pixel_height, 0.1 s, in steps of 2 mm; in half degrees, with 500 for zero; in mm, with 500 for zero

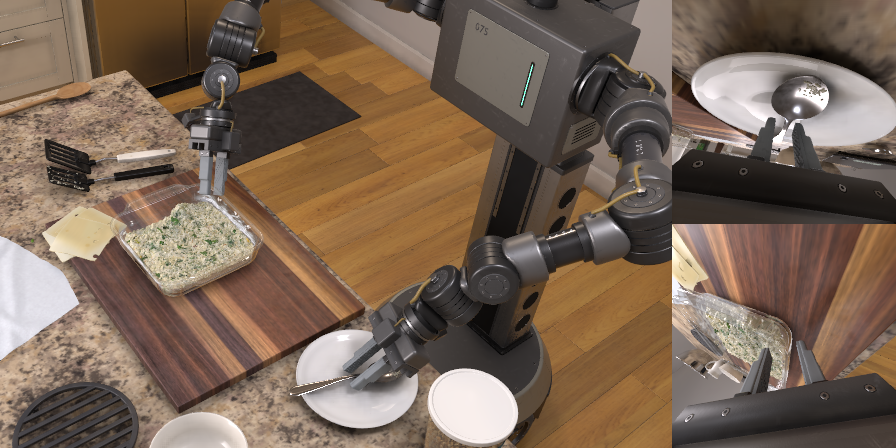R -163 976 1197, -2 79 -61, 49 54 68, 36. L 115 1019 798, -66 72 -22, 34 3 -94, 25. Camera 1955, 5 66 75, 100 -8 0

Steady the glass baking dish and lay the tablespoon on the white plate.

R211187490500500500500 L355373469
